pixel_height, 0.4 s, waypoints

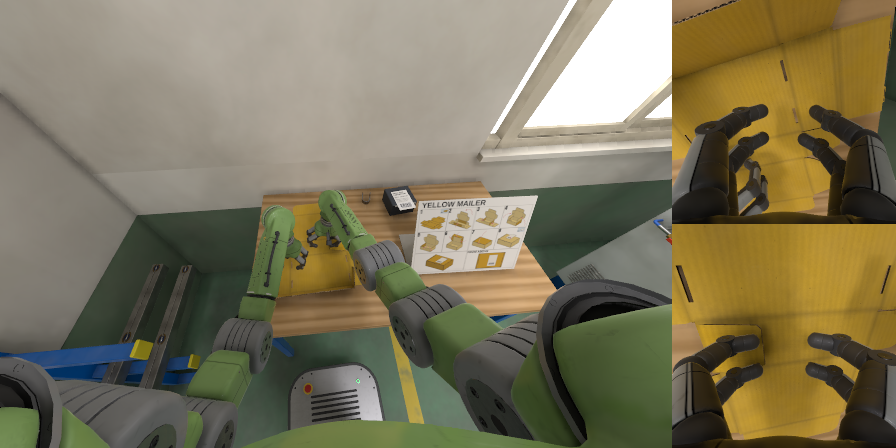R -54 799 503, -17 98 -2, -98 -17 -13, 47, tips 18 -32 132, 18 32 132, -18 32 132, -18 -32 132. L -161 745 388, 0 100 1, -99 0 16, 45, tips 19 35 146, 18 -25 145, -18 -26 146, -18 25 145. Base. Head -7 53. Camera 826, 0 80 60, 100 0 0

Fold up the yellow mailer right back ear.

R322242029499500499537t500481515i500519514m500519514r500473517 L290261083499503500510t500501491i500494486m500494485r500506486 B500501500 E500500
